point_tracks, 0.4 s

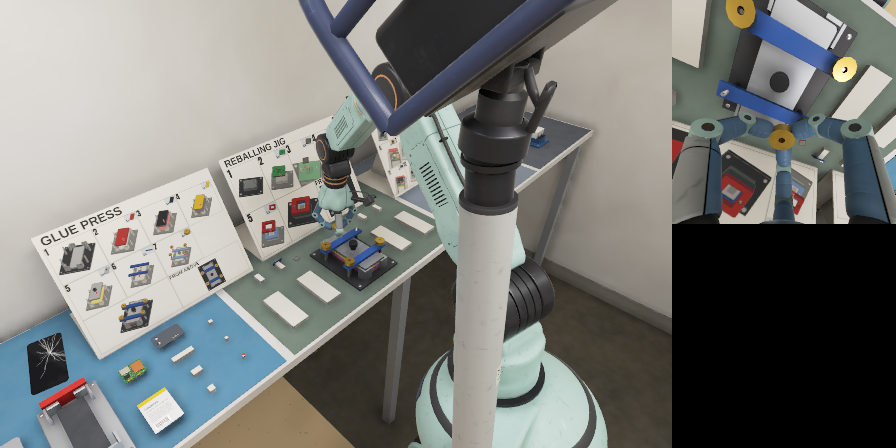R 0 18 1224, 1 81 59, -77 38 -51, 20, tips 0 -21 131, 15 8 131, -14 8 131. Base. Camera 839, -1 -80 -59
0: (334.5, 192.1, 1.153)
1: (340.6, 226.8, 1.234)
2: (329.2, 232.5, 1.214)
3: (0.000, -0.021, 0.131)
4: (0.015, 0.008, 0.131)
5: (-0.014, 0.008, 0.131)
base: (0.000, 0.000, 0.000)

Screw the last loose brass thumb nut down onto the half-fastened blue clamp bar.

0: (354.2, 183.6, 1.203)
1: (356.5, 217.8, 1.282)
2: (351.6, 222.3, 1.265)
3: (0.000, -0.016, 0.129)
4: (0.008, 0.004, 0.127)
5: (-0.008, 0.004, 0.127)
